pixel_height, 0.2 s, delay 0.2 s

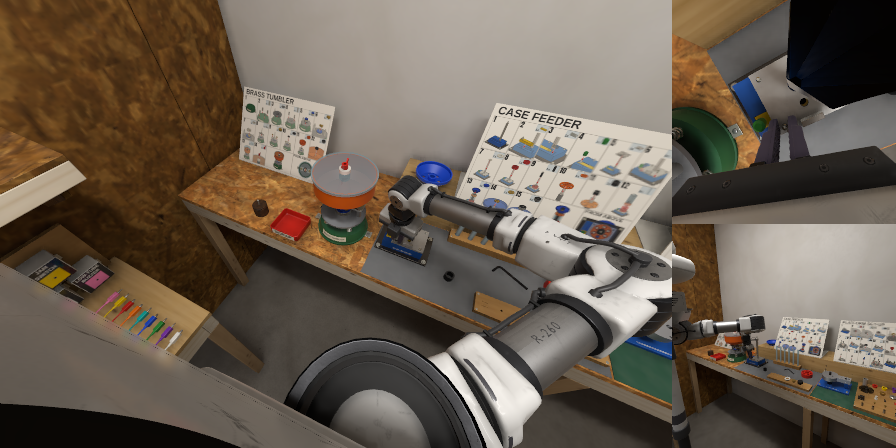R 192 611 458, 12 98 15, 77 0 -64, 13. Base. Camera 671, 0 77 64, 100 0 0

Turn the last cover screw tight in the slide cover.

R396237059500439499496 B500500500
